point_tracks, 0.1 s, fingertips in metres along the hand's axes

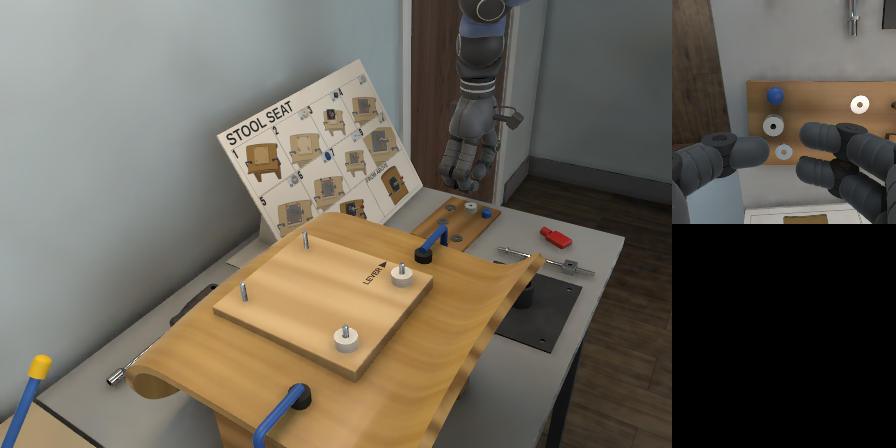R 259 -79 1103, 7 84 53, -66 44 -61, 21, tips 0 -23 158, 15 21 160, -15 21 160. Base. Camera 625, -7 -84 -54
0: (474.2, 123.1, 1.039)
1: (476.0, 177.6, 1.116)
2: (464.8, 186.2, 1.091)
3 thumb: (0.000, -0.023, 0.158)
4 index: (0.015, 0.021, 0.160)
5 middle: (-0.015, 0.021, 0.160)
base: (0.000, 0.000, 0.000)

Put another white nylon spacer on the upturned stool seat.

0: (474.9, 130.4, 1.057)
1: (476.6, 183.4, 1.134)
2: (465.0, 191.9, 1.110)
3 thumb: (0.000, -0.023, 0.159)
